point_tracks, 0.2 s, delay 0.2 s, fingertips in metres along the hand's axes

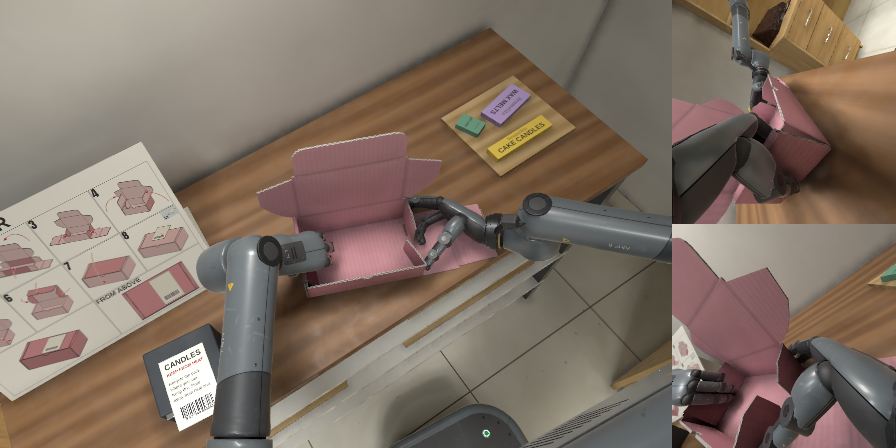R 141 18 915, -89 44 15, -29 -77 57, 96, tips 13 -23 117, 30 118 118, 6 113 124, -12 38 106. L -46 65 906, 5 6 100, -97 25 3, 20, tips 15 -20 124, 24 -57 123, 6 -55 123, -14 -47 63. Base. Camera 858, -7 -47 -88
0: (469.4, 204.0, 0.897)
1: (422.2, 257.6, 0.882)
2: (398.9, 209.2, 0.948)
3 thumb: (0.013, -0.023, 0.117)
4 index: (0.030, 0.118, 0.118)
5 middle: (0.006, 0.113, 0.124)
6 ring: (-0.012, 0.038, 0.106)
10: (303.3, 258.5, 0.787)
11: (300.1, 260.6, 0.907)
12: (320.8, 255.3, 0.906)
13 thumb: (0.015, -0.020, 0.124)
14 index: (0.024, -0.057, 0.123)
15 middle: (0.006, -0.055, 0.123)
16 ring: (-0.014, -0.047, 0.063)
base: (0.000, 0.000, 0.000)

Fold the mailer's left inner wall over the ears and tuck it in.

0: (469.7, 206.0, 0.901)
1: (422.7, 259.3, 0.885)
2: (399.5, 211.2, 0.952)
3 thumb: (0.014, -0.019, 0.119)
4 index: (0.030, 0.113, 0.120)
5 middle: (0.006, 0.101, 0.127)
6 ring: (-0.012, 0.043, 0.107)
10: (303.7, 259.9, 0.794)
11: (305.9, 260.7, 0.914)
12: (317.4, 257.7, 0.913)
13 thumb: (0.018, -0.042, 0.119)
14 index: (0.025, -0.057, 0.123)
15 middle: (0.006, -0.053, 0.122)
16 ring: (-0.014, -0.045, 0.062)
